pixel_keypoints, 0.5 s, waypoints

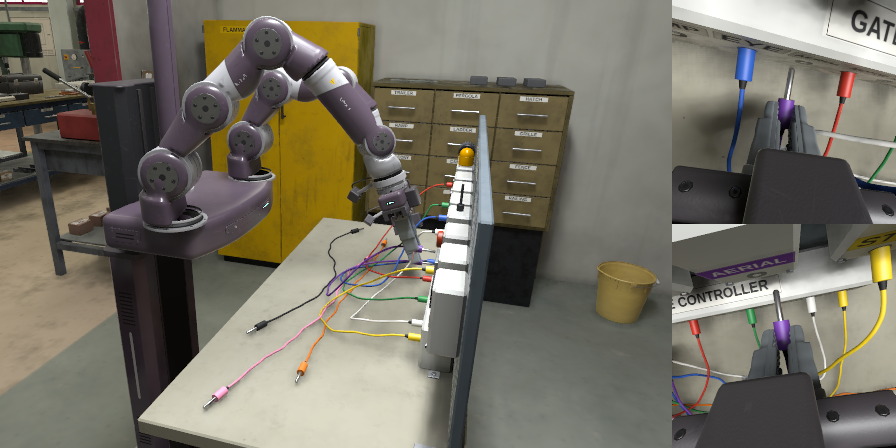R 158 41 1015, 35 91 22, -28 32 -90, 13. L 208 91 1287, 28 96 -2, -26 5 -96, 13. Base. Camera 591, 2 -94 -35

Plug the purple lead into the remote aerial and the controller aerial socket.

R562447509581522504580527515 L566495491579561495580559486 B500500500
